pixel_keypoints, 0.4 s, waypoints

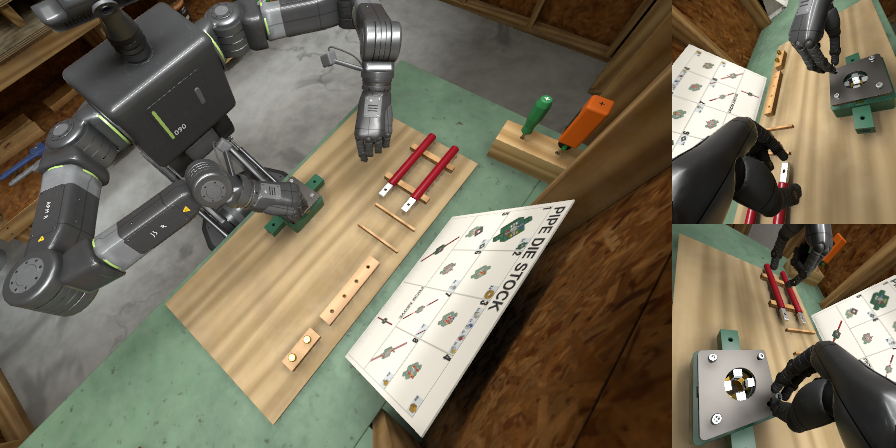R -102 -32 743, 14 40 91, 97 -22 -6, 4, tips 15 34 124, 24 53 125, 7 52 126, -10 41 60, -21 40 55. L 72 -177 743, 10 40 91, 17 -91 38, 19, tips 15 -23 124, 15 -71 126, 6 -43 74, -10 -40 66, -22 -39 60. Base. Camera 742, -10 -40 -91

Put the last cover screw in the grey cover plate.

R439441506451481505459479505t499503499i500499500m500497499r500500500l500500500 L528332500530379498528395502t500500500i500500500m500499500r500500500l500500500 B500500500
